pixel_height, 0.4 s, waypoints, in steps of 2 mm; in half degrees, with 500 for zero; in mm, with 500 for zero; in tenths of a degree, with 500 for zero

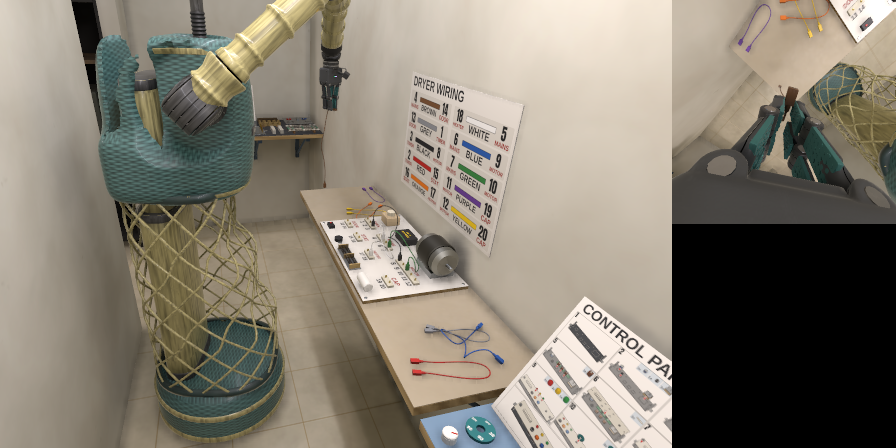R -14 340 1788, 0 100 0, -73 0 -69, 11. Base. Camera 1589, 2 45 90, 100 -3 0

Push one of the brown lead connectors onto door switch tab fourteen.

R334131581507501507498 B500500500
